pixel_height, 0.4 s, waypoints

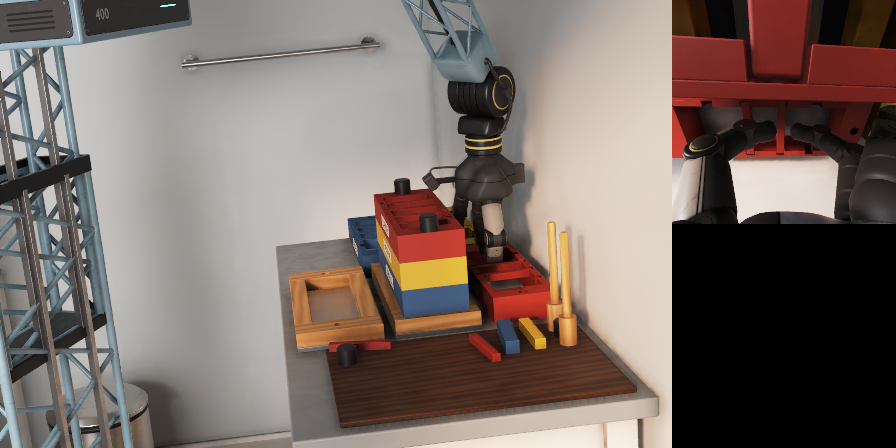R 209 480 1657, -2 100 6, -7 -6 100, 16, tips 0 -21 158, 30 122 160, 0 18 160, -30 124 157. Base. Camera 537, -2 24 97, 100 9 0

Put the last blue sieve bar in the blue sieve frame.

R486234091500500500499t500500500i500504496m500500500r500499501 B500500500
